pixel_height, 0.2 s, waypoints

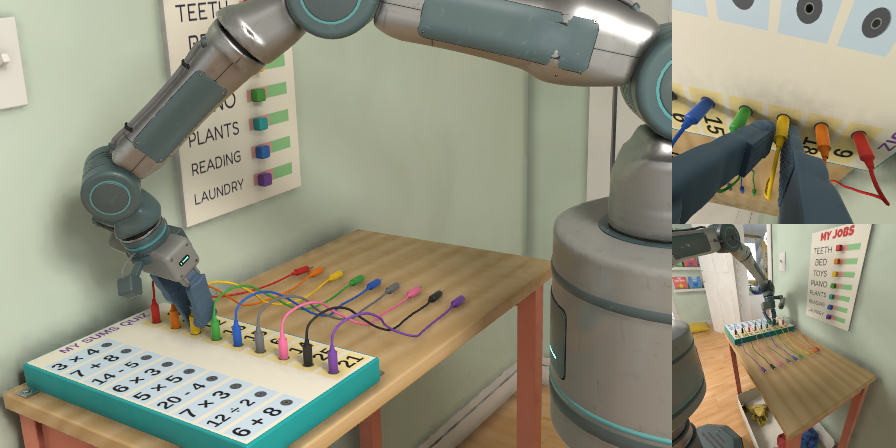R -226 478 1177, 30 89 33, -74 1 67, 11. Base. Camera 535, -2 29 96, 100 5 0

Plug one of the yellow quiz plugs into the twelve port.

R196317053500500501507 B501500500
